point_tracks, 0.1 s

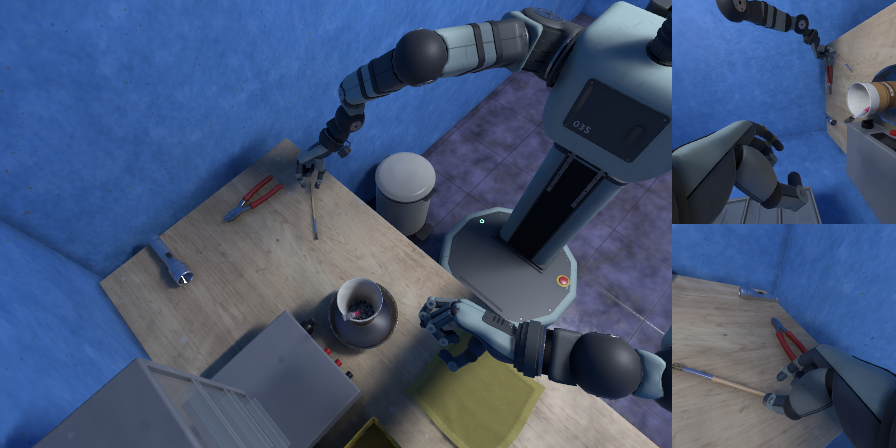R -66 -102 1035, -1 84 53, -99 -8 10, 12, tips 13 22 104, 13 56 105, 5 37 62, -8 34 55. L 129 163 557, -71 52 49, 50 85 -17, 21, tips 13 -16 91, 13 -63 92, 6 -37 62, -8 -34 55. Camera 896, -9 -46 -88
0: (307.9, 138.7, 0.971)
1: (315.2, 183.7, 1.033)
2: (303.2, 182.9, 1.037)
3: (0.013, 0.022, 0.104)
4: (0.013, 0.056, 0.105)
5: (0.005, 0.037, 0.062)
6: (-0.008, 0.034, 0.055)
10: (507.2, 304.1, 0.499)
11: (436.2, 353.5, 0.554)
12: (420.1, 326.9, 0.561)
13: (0.013, -0.016, 0.091)
14: (0.013, -0.063, 0.092)
15: (0.006, -0.037, 0.062)
16: (-0.008, -0.034, 0.055)

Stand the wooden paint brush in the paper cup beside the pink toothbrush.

0: (307.4, 137.6, 0.953)
1: (314.8, 183.4, 1.015)
2: (302.6, 182.6, 1.018)
3: (0.012, 0.022, 0.105)
4: (0.012, 0.057, 0.105)
5: (0.005, 0.037, 0.061)
10: (507.6, 304.5, 0.498)
11: (436.7, 354.2, 0.553)
12: (420.3, 327.1, 0.560)
14: (0.014, -0.062, 0.092)
